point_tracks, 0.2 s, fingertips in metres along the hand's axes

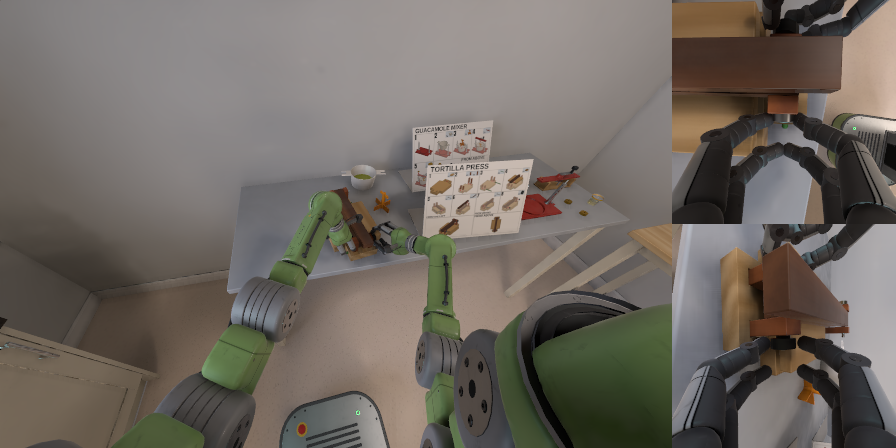R 161 46 853, -55 -11 83, -19 -95 -25, 29, tips 18 -22 147, 18 23 147, -18 23 147, -18 -23 147. L 38 80 824, 27 52 81, 33 74 -59, 19, tips 18 16 147, 18 -19 146, -18 -6 143, -18 6 143. Base. Camera 730, 0 -68 -74
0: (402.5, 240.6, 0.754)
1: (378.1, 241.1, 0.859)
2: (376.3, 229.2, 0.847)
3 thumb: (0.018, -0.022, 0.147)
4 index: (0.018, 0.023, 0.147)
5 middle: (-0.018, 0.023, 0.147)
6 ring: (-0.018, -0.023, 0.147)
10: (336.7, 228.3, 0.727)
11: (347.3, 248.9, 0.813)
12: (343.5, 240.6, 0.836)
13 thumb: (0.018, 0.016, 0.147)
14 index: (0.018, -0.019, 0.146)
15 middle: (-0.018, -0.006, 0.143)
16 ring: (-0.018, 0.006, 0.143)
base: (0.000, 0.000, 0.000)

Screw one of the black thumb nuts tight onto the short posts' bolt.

0: (402.1, 238.7, 0.752)
1: (378.1, 240.6, 0.856)
2: (376.2, 230.5, 0.849)
3 thumb: (0.018, -0.017, 0.147)
4 index: (0.018, 0.018, 0.147)
5 middle: (-0.018, 0.018, 0.147)
6 ring: (-0.018, -0.018, 0.147)
10: (336.6, 228.3, 0.727)
11: (346.5, 247.3, 0.817)
12: (344.1, 242.1, 0.831)
13 thumb: (0.018, 0.005, 0.143)
14 index: (0.021, -0.004, 0.140)
15 middle: (-0.018, -0.002, 0.141)
16 ring: (-0.018, 0.002, 0.141)
